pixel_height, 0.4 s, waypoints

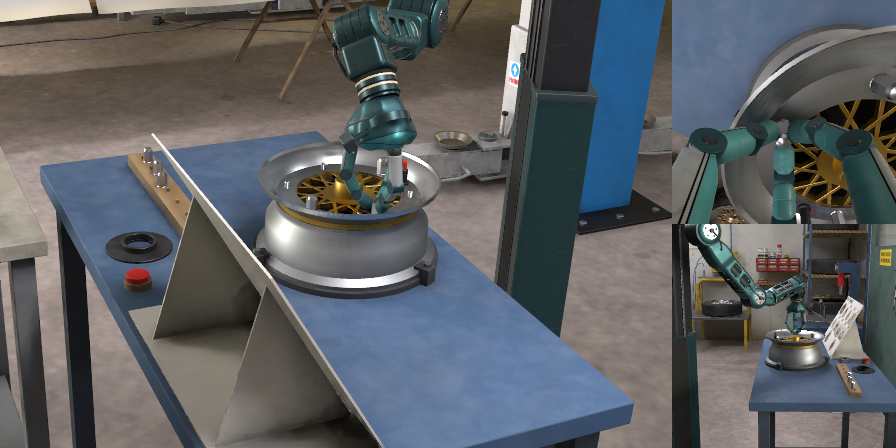R 90 679 1481, 1 100 1, -47 -1 88, 11, tips 0 -14 152, 11 6 152, -13 7 151. Base. Camera 813, 2 44 90, 100 -4 0

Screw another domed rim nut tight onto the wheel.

R377196140499534500502t500499500i501500500m499501500 B500500500
